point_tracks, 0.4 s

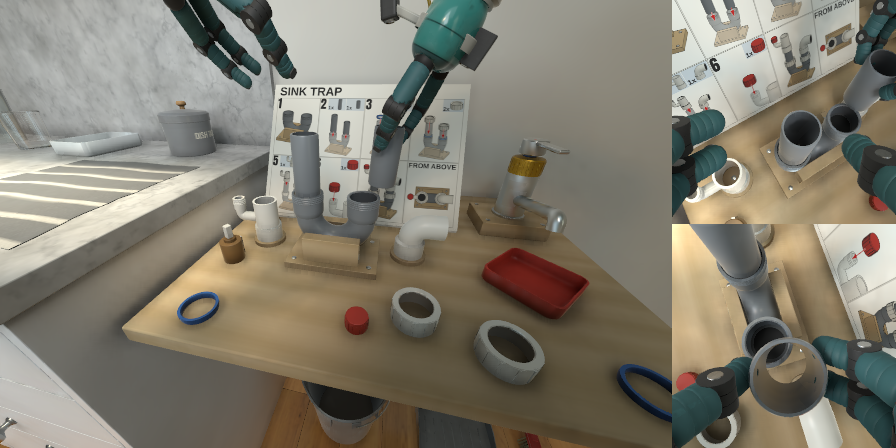R 70 -117 319, -38 69 62, 46 -44 77, 31, tips 0 -24 145, 12 24 146, -12 25 146. L -87 -185 280, 51 39 77, 70 34 -63, 68, tips 0 43 145, 12 -42 147, -12 -42 147. Base. Head -18 30. Camera 257, 0 -87 -49
0: (447.3, 29.4, 0.245)
1: (381.6, 139.1, 0.300)
2: (392.5, 133.1, 0.339)
3: (0.000, -0.024, 0.145)
4: (0.012, 0.024, 0.146)
5: (-0.012, 0.025, 0.146)
10: (147.7, -70.4, 0.187)
11: (281.9, 63.0, 0.252)
12: (244.1, 68.5, 0.308)
13: (0.000, 0.043, 0.145)
14: (0.012, -0.042, 0.147)
15: (-0.012, -0.042, 0.147)
base: (0.000, 0.000, 0.000)
head: (-0.310, 0.518)

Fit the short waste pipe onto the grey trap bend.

0: (444.4, 32.3, 0.246)
1: (380.9, 140.2, 0.306)
2: (388.9, 135.8, 0.334)
3: (0.000, -0.001, 0.136)
4: (0.012, 0.007, 0.141)
5: (-0.012, 0.006, 0.140)
10: (147.8, -71.0, 0.187)
11: (282.2, 62.6, 0.252)
12: (244.2, 68.2, 0.308)
15: (-0.012, -0.043, 0.147)
